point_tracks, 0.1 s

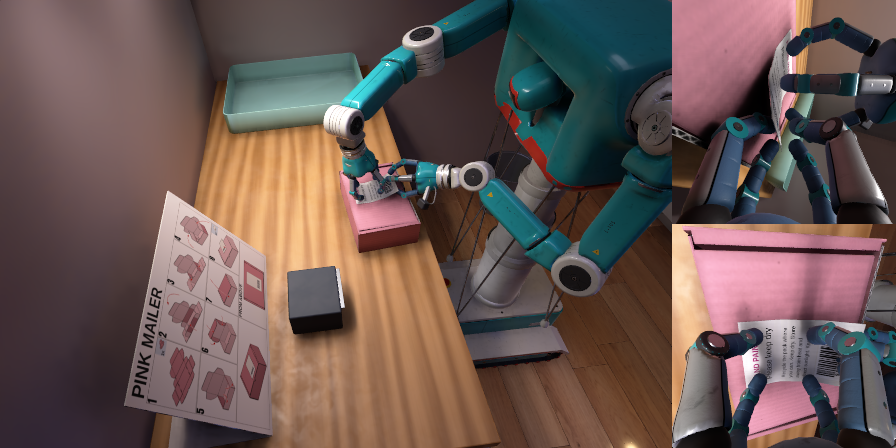R 83 -98 1018, 30 59 75, 79 29 -55, 58, tips 0 -35 123, 37 0 123, 0 36 123, -34 0 123. L 148 -119 1018, -84 -4 55, -55 12 -83, 19, tips 0 16 123, 17 0 122, 0 -16 123, -16 0 123. Base. Camera 795, -6 -66 -75
0: (354.4, 152.3, 0.928)
1: (354.5, 182.3, 1.040)
2: (379.4, 189.2, 0.997)
3: (0.000, -0.035, 0.123)
4: (0.037, 0.000, 0.123)
5: (0.000, 0.036, 0.123)
6: (-0.034, 0.000, 0.123)
10: (436.5, 176.3, 0.953)
11: (388.4, 177.8, 1.002)
12: (394.7, 177.4, 1.034)
13: (0.000, 0.016, 0.123)
14: (0.017, 0.000, 0.122)
15: (0.000, -0.016, 0.123)
16: (-0.016, 0.000, 0.123)
base: (0.000, 0.000, 0.000)

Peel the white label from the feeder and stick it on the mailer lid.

0: (354.5, 155.9, 0.937)
1: (354.4, 184.7, 1.050)
2: (381.6, 192.0, 1.002)
3: (0.000, -0.042, 0.125)
5: (0.000, 0.037, 0.123)
6: (-0.048, 0.000, 0.126)
10: (436.3, 176.9, 0.952)
11: (388.2, 178.6, 1.002)
12: (394.5, 178.2, 1.034)
14: (0.020, 0.000, 0.124)
